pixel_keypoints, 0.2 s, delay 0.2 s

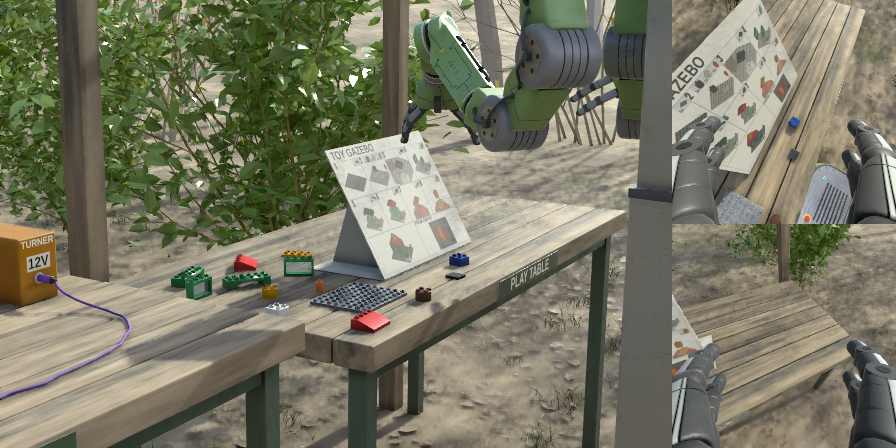R 630 -289 2513, -43 42 80, 85 -13 52, 126, tips 18 -74 147, 18 74 147, -18 74 147, -18 -74 147. L 218 -190 2194, 10 64 76, 99 3 -16, 126, tips 18 74 147, 18 -74 147, -18 -74 147, -18 74 147. Base. Camera 585, 0 -98 -21

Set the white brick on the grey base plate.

R795278500i500500500m500500500r500500500 L593306490625372493560370488t500489500i500511500m500511500r500489500
